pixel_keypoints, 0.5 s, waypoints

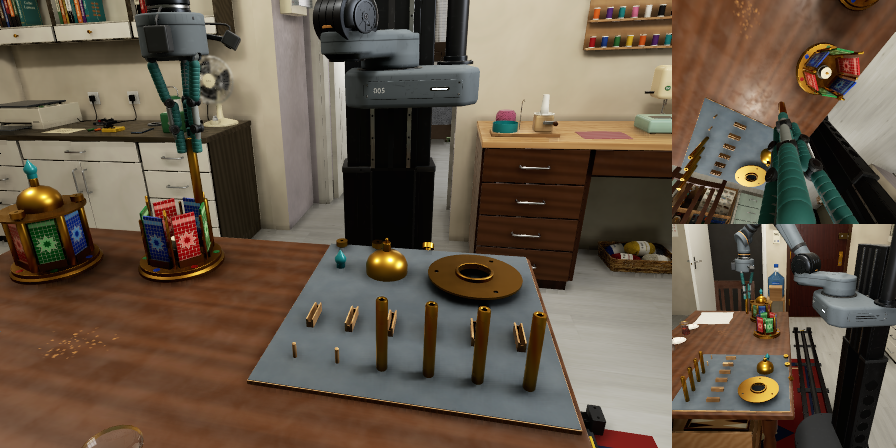R -245 -134 749, 4 93 37, -86 -16 49, 14. Base. Camera 430, -4 -93 -37

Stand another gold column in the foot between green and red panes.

R290277677307372675299371661 B500500500
